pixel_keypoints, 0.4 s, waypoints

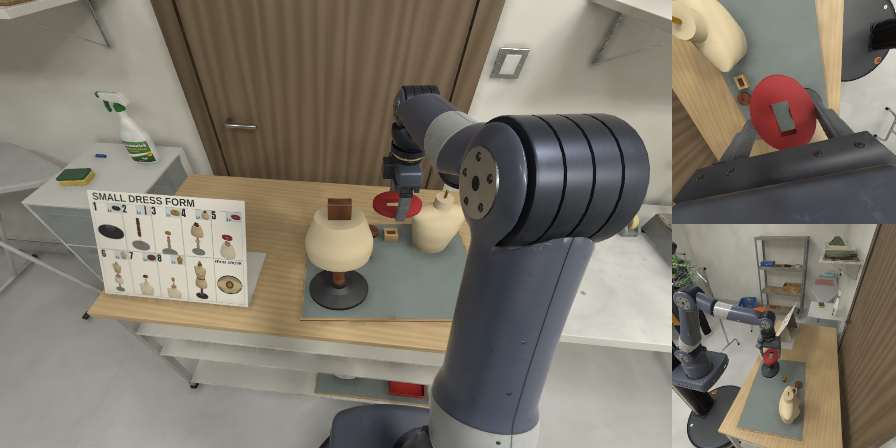R 142 -51 681, 0 69 72, 1 72 -69, 82. Base. Head 5 46. Camera 1555, 0 -69 -72

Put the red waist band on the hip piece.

R541346354533409375537451372 E500500
